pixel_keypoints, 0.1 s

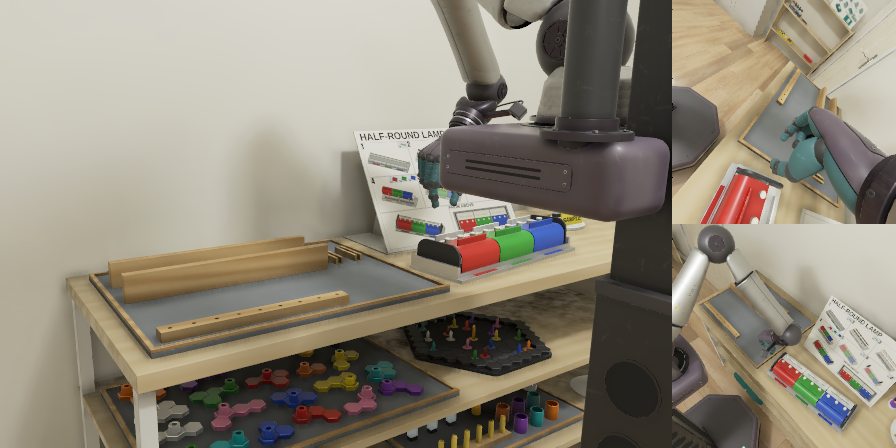R 204 -46 1161, -3 98 21, -80 10 -59, 19, tips 15 22 124, 15 70 125, 6 43 74, -10 40 66, -21 39 59. Base. Camera 369, 1 -98 -22

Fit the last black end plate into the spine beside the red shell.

R612358492614453490601456493t500501500i499501500m500500499r500500500l500500500 B500500500
